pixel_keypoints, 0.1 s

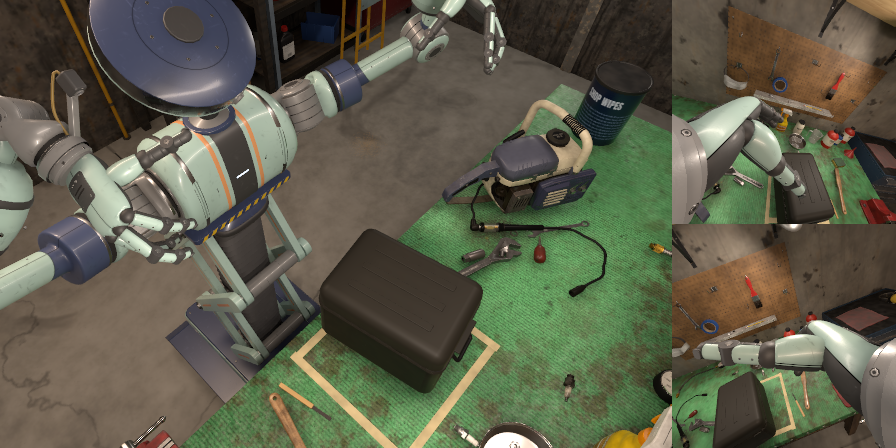R -200 -8 604, 72 22 66, 28 77 -57, 62, tips 106 0 81, 21 60 126, 4 94 125, -13 60 121. L 199 -286 772, -37 93 7, -89 -37 28, 96, tips 15 12 123, 21 -106 124, 4 -106 125, -13 -107 122. Camera 987, 0 -61 -79

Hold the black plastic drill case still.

R249453500345457498351524503t509506486i499501501m500500500r500500500 L645145500
